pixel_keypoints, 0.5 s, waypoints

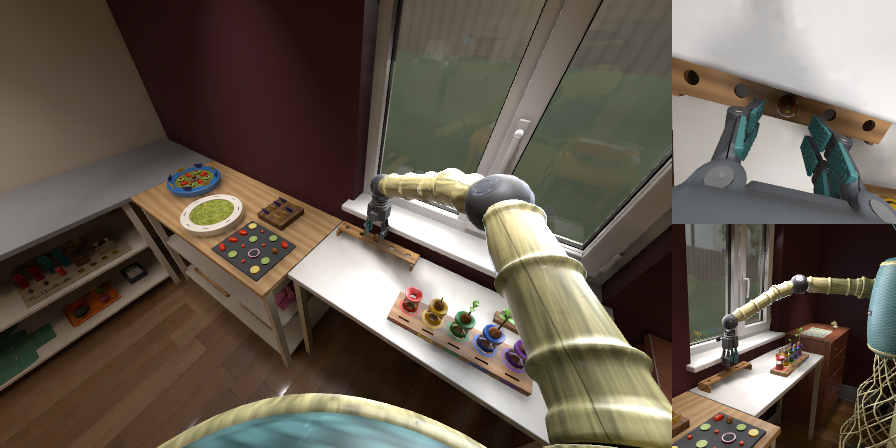R 171 33 1099, 0 75 66, 81 38 -44, 59. Base. Camera 1668, 0 -75 -67

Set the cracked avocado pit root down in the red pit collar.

R542487521531513520546524520
